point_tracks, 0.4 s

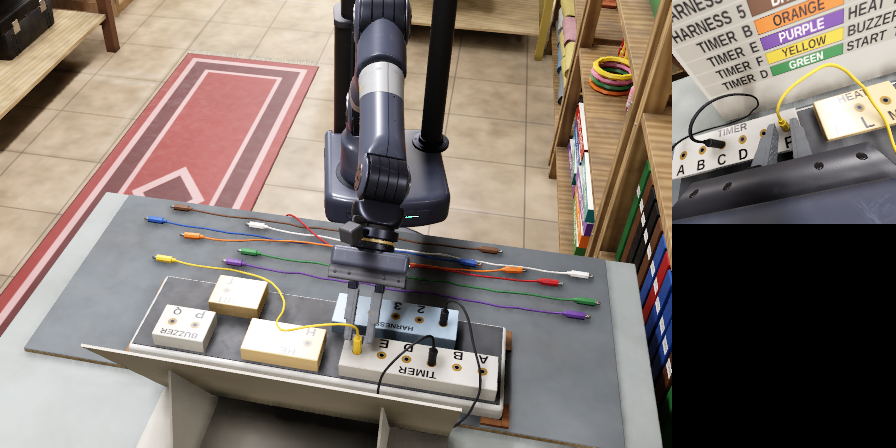R 34 158 1071, -15 99 -8, -98 -14 15, 19. Base. Camera 1022, 1 -77 -64
0: (371.0, 250.1, 1.080)
1: (371.9, 334.6, 1.068)
2: (345.1, 330.1, 1.074)
base: (0.000, 0.000, 0.000)

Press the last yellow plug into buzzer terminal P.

0: (374.5, 225.1, 1.080)
1: (375.4, 309.4, 1.068)
2: (348.5, 305.0, 1.074)
